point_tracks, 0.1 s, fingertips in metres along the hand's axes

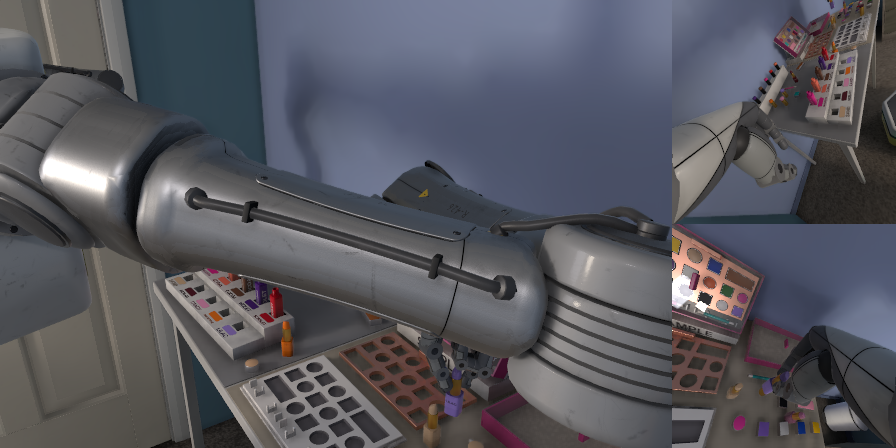R 150 193 744, 3 92 39, 99 -9 13, 1, tips 17 38 134, 18 63 136, 7 47 71, -11 45 62. L -397 -71 1344, 2 92 39, -98 -6 19, 14, tips 15 -29 135, 17 -73 135, 7 -47 80, -11 -43 71. Camera 614, -3 -92 -39
0: (460.6, 294.0, 0.698)
1: (447.6, 379.5, 0.743)
2: (463.5, 377.5, 0.746)
3 thumb: (0.017, 0.038, 0.134)
4 index: (0.018, 0.063, 0.136)
5 middle: (0.007, 0.047, 0.071)
6 ring: (-0.011, 0.045, 0.062)
10: (150.1, 139.1, 1.297)
11: (150.7, 190.9, 1.347)
12: (164.9, 191.6, 1.341)
13 thumb: (0.015, -0.029, 0.135)
14 index: (0.017, -0.073, 0.135)
15 middle: (0.007, -0.047, 0.080)
16 ring: (-0.011, -0.043, 0.071)

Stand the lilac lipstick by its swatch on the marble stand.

0: (414.2, 272.4, 0.739)
1: (405.3, 355.6, 0.783)
2: (419.1, 352.1, 0.789)
3 thumb: (0.018, 0.056, 0.128)
4 index: (0.020, 0.046, 0.129)
5 middle: (0.007, 0.047, 0.069)
6 ring: (-0.011, 0.045, 0.061)
10: (149.9, 139.1, 1.297)
11: (150.6, 190.9, 1.347)
12: (164.8, 191.6, 1.341)
14 index: (0.016, -0.073, 0.135)
